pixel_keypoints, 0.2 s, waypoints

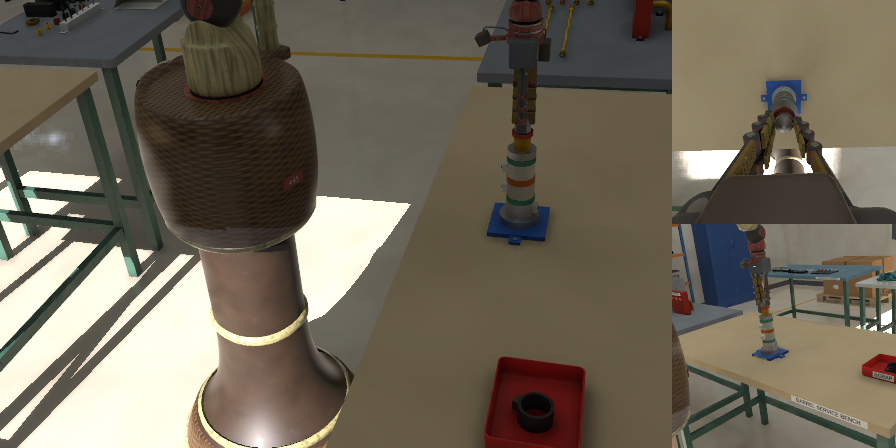R 371 -209 1577, 10 83 55, -29 55 -78, 30. Base. Camera 978, -9 -83 -55

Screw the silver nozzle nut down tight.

R686257501689337495679349506 B500500500
